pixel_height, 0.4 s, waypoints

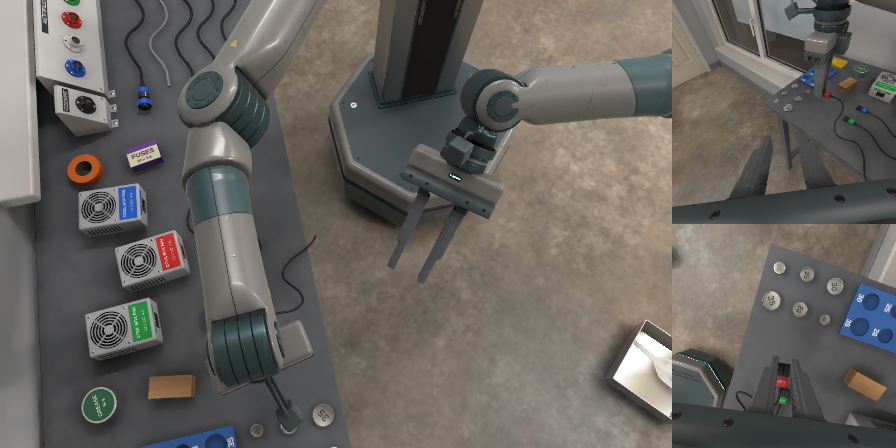R -94 862 85, 1 100 3, -92 2 -39, 17. L 108 766 217, -37 63 -68, -89 -3 45, 36. Camera 956, 0 94 35, 100 0 0

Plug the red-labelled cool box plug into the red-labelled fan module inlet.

R347331139509568500483 L409265191
